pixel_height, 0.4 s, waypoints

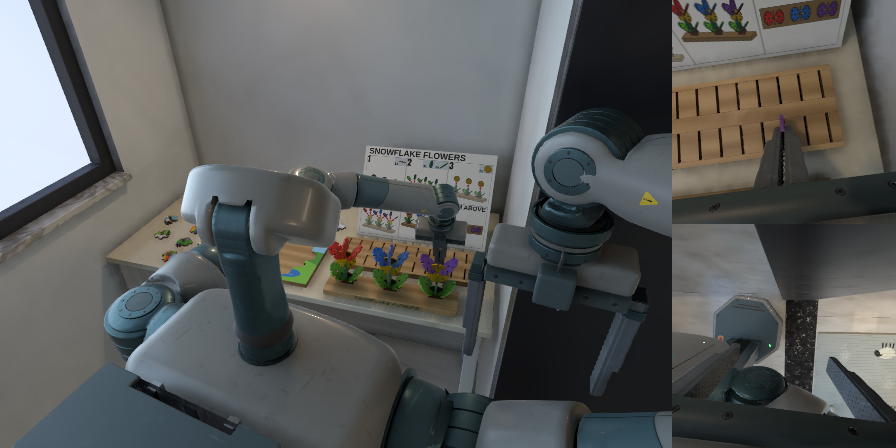R 206 424 347, 0 100 0, 90 0 -44, 128. L 257 784 1009, 11 94 33, 95 0 -30, 3. Base. Camera 845, -3 54 84, 100 5 0

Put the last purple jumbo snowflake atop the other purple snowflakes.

R530360421 L440237202499500500497
